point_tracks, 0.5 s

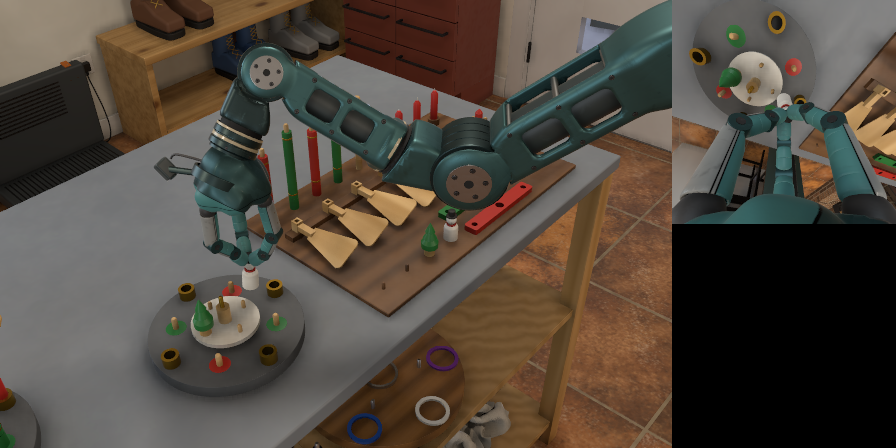R -119 39 921, 6 80 60, 75 -44 50, 4, tips 0 -5 151, 11 6 152, -11 6 152. Base. Camera 690, -5 -80 -60
0: (230.2, 176.3, 0.849)
1: (236.6, 257.0, 0.915)
2: (251.6, 248.6, 0.927)
3: (0.000, -0.005, 0.151)
4: (0.011, 0.006, 0.152)
5: (-0.011, 0.006, 0.152)
base: (0.000, 0.000, 0.000)

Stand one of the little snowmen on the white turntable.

0: (184.5, 190.7, 0.841)
1: (195.2, 270.4, 0.908)
2: (207.6, 262.8, 0.919)
3: (0.000, 0.003, 0.146)
4: (-0.006, -0.002, 0.142)
5: (0.006, -0.001, 0.142)
